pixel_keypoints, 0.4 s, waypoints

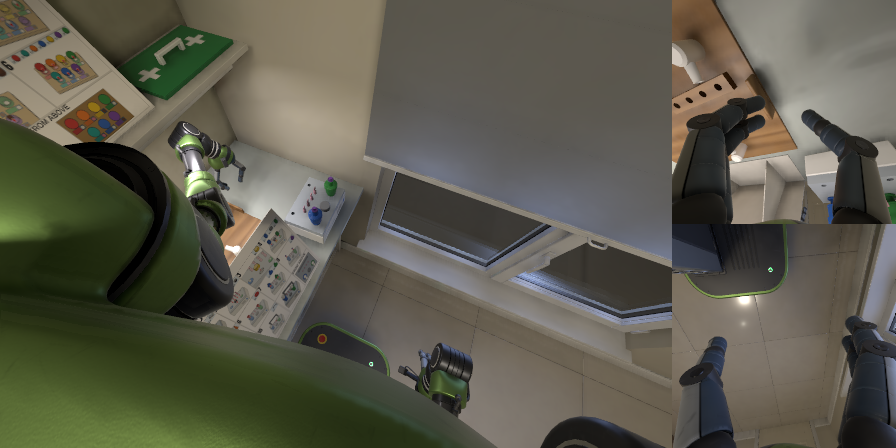R 250 475 792, 5 38 92, 42 -85 33, 126, tips 0 -75 146, 12 74 147, -12 74 147. L -395 -160 990, 3 61 79, 81 -48 33, 40, tips 0 28 145, 12 -29 146, -12 -28 146. Base. Head 25 62. Camera 915, 0 -47 -88

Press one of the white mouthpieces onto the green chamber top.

R591741500i500500500m500500500 L339429466364449484348468476t500502500i500499501m500499500 E500500
